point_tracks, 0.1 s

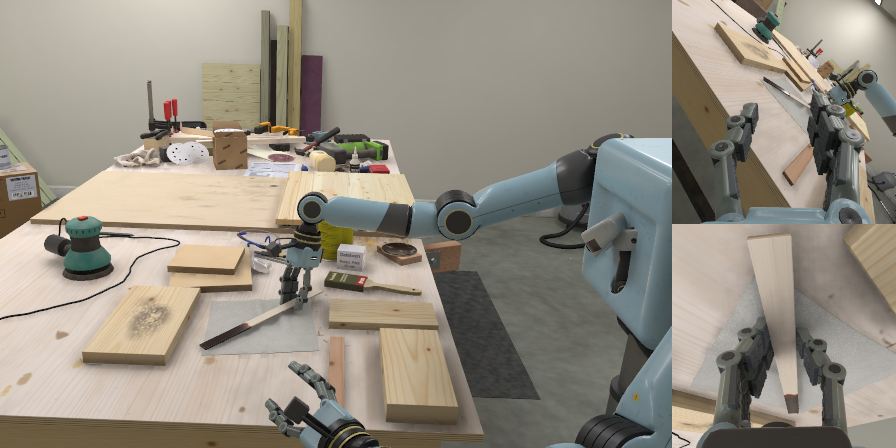R -98 185 1407, -21 97 16, 70 26 -67, 21. L -72 243 896, -56 -28 78, 65 -73 20, 50. Camera 660, 3 -94 -33
0: (302.8, 253.2, 1.388)
1: (286.7, 299.9, 1.421)
2: (298.3, 306.1, 1.393)
10: (331.4, 432.9, 0.802)
11: (301.6, 369.8, 0.903)
12: (270.2, 407.3, 0.889)

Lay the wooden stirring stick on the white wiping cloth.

0: (304.0, 252.9, 1.392)
1: (289.3, 300.2, 1.421)
2: (298.5, 304.9, 1.400)
10: (331.3, 432.6, 0.803)
11: (301.6, 369.7, 0.903)
12: (270.2, 407.1, 0.889)
